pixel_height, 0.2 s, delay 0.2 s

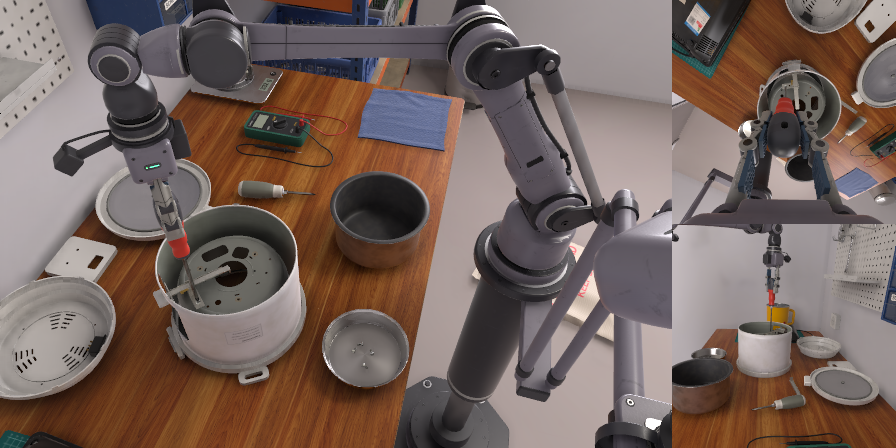R -221 530 481, 0 100 -2, -39 2 92, 33. Camera 868, 0 75 66, 100 0 0

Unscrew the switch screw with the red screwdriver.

R170219333500431500467
